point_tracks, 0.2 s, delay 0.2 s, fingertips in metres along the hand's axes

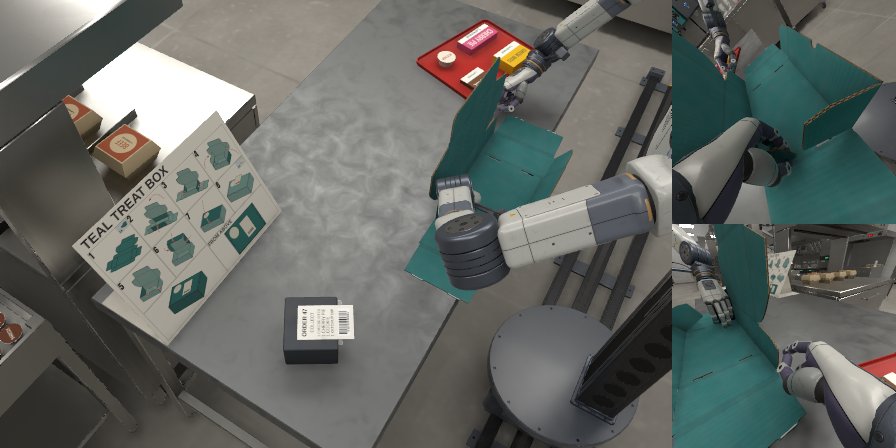R 470 -287 1605, -4 97 24, -99 0 -16, 0, tips 33 78 95, 29 110 121, 5 40 64, -10 37 59, -22 37 54. L 298 3 1410, -6 65 76, -51 64 -58, 22, tips 15 -44 122, 21 -57 121, 4 -106 124, -12 -102 122, -28 -82 109. Base. Camera 2010, 0 -58 -81
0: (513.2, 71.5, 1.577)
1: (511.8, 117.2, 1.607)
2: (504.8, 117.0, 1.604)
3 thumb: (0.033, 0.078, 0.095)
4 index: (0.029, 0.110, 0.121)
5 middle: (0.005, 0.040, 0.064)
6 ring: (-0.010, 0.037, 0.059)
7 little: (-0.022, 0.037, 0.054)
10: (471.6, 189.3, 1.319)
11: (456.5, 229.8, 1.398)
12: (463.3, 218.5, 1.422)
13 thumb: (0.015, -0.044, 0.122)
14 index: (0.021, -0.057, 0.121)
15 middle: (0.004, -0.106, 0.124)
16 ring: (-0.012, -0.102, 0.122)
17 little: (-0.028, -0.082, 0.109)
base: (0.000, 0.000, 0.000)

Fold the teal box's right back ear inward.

0: (525.7, 83.7, 1.551)
1: (523.9, 129.9, 1.582)
2: (516.9, 129.8, 1.579)
5 middle: (0.005, 0.040, 0.065)
10: (470.8, 190.6, 1.326)
11: (456.9, 229.7, 1.407)
12: (461.2, 222.6, 1.423)
13 thumb: (0.016, -0.054, 0.118)
14 index: (0.021, -0.050, 0.119)
15 middle: (0.003, -0.110, 0.125)
17 little: (-0.028, -0.083, 0.109)
